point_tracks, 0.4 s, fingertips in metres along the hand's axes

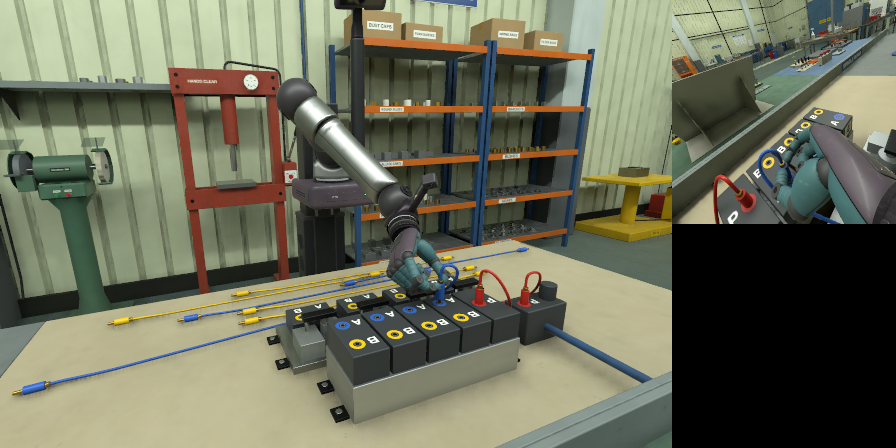R 180 112 593, 58 72 -37, -68 18 -72, 2, tips 19 35 107, 18 59 108, 7 45 62, -10 43 56, -22 42 50. Base. Camera 1212, -3 -97 -25
0: (395.7, 237.2, 0.638)
1: (444.6, 287.7, 0.601)
2: (438.7, 291.7, 0.586)
3 thumb: (0.019, 0.035, 0.107)
4 index: (0.018, 0.059, 0.108)
5 middle: (0.007, 0.045, 0.062)
6 ring: (-0.010, 0.043, 0.056)
7 little: (-0.022, 0.042, 0.050)
base: (0.000, 0.000, 0.000)

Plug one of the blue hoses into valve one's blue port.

0: (395.7, 242.9, 0.642)
1: (444.0, 293.6, 0.605)
2: (438.6, 297.4, 0.591)
3 thumb: (0.022, 0.064, 0.084)
4 index: (0.026, 0.030, 0.083)
5 middle: (0.007, 0.045, 0.061)
6 ring: (-0.010, 0.043, 0.055)
